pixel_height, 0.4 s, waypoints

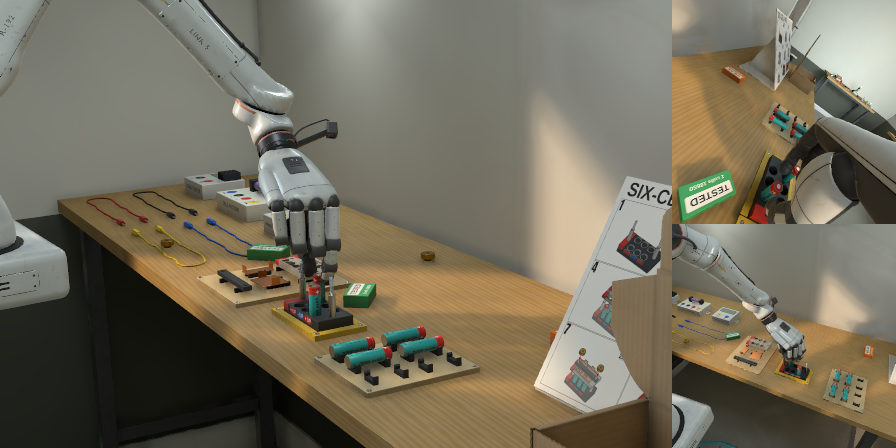R -46 488 1698, 4 100 -6, 40 -7 -91, 25, tips 21 34 177, 22 99 178, 9 61 105, -14 57 93, -31 56 84. Camera 567, -1 24 97, 100 3 0

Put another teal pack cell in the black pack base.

R324240135497499510500t500501500i500499500m500500500r500500499l500500500
